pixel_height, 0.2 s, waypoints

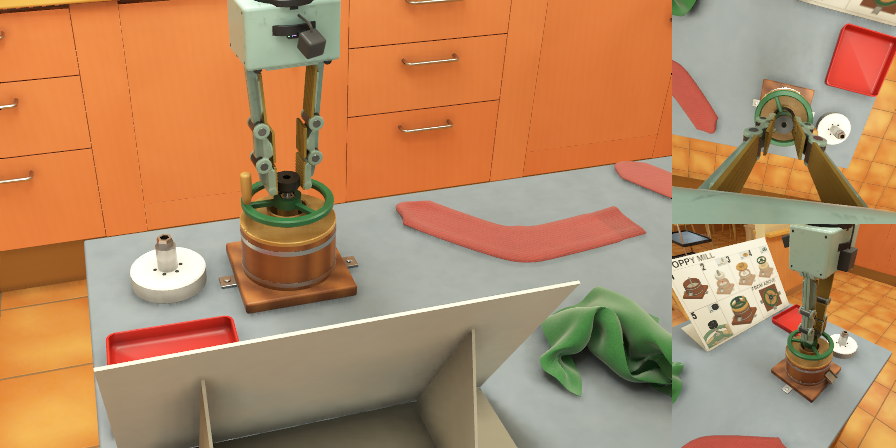R -61 539 985, -1 100 1, -93 0 -36, 34. Camera 706, 0 53 85, 100 -1 0

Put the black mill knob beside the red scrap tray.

R286170168500485500488
